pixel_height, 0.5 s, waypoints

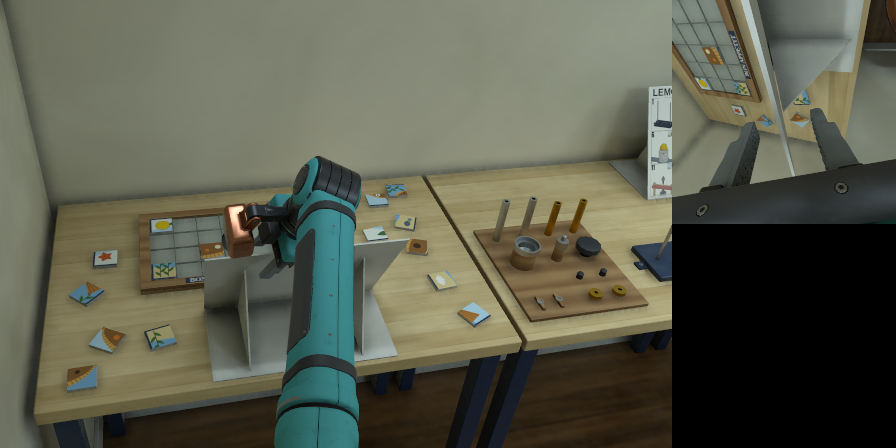R -70 756 880, -43 85 29, 27 43 -86, 50. Base. Camera 1010, 4 61 79, 100 -7 0

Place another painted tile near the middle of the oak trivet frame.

R275238305467491446500
